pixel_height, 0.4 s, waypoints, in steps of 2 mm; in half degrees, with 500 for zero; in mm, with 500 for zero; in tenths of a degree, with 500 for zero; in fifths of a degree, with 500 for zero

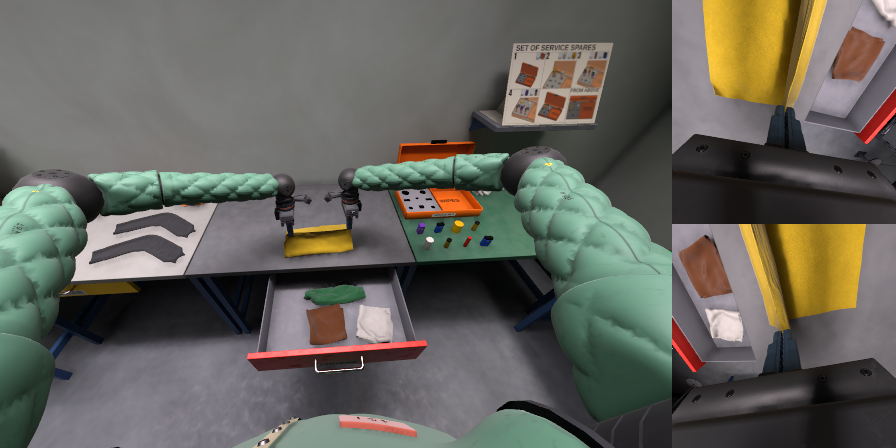R 56 665 663, 2 99 -14, -15 14 98, 1. L -183 663 624, 2 99 -14, 15 -14 -98, 2. Base. Head -5 44. Camera 1578, 0 70 71, 100 0 0

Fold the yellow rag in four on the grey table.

R346224447490500498499 L290230447490499498498 B500500500 E499500
